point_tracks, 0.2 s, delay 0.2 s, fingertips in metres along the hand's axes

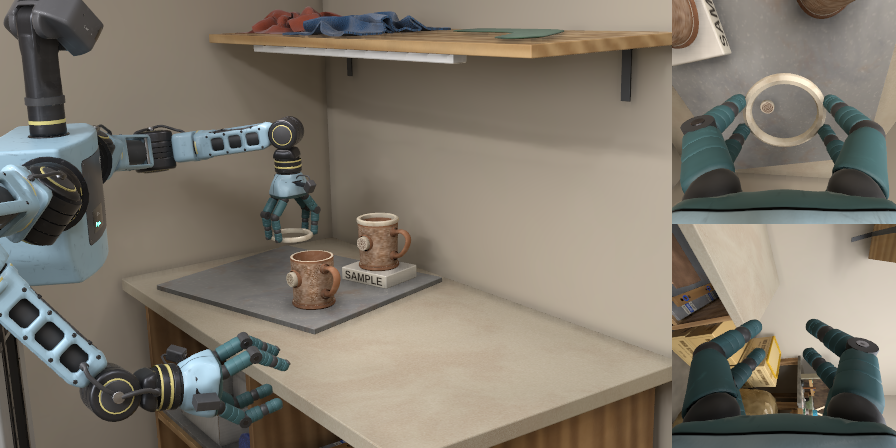R -89 211 1298, 89 -1 45, 17 -92 -35, 45, tips 18 -30 131, 19 30 131, -19 30 131, -19 -30 131. L -98 15 2114, 4 97 25, -80 18 -58, 78, tips 19 48 132, 19 -47 132, -19 -48 132, -19 49 132. Base. Camera 1463, -4 -97 -24
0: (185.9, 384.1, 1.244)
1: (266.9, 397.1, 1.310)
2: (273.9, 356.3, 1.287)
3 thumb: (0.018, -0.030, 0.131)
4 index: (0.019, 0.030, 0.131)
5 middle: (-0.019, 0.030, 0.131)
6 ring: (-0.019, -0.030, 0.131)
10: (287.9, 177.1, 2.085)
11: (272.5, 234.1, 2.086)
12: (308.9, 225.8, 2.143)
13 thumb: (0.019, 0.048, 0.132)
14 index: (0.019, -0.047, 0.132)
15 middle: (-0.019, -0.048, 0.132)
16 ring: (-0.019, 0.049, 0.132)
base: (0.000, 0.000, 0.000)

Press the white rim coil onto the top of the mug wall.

0: (186.0, 384.2, 1.244)
1: (266.9, 397.4, 1.310)
2: (274.0, 356.2, 1.287)
3 thumb: (0.018, -0.031, 0.131)
4 index: (0.019, 0.031, 0.131)
6 ring: (-0.019, -0.031, 0.131)
10: (303.2, 170.5, 1.955)
11: (289.7, 230.5, 1.960)
12: (322.4, 223.3, 2.008)
13 thumb: (0.019, 0.035, 0.132)
14 index: (0.019, -0.024, 0.130)
15 middle: (-0.019, -0.024, 0.130)
16 ring: (-0.019, 0.024, 0.131)
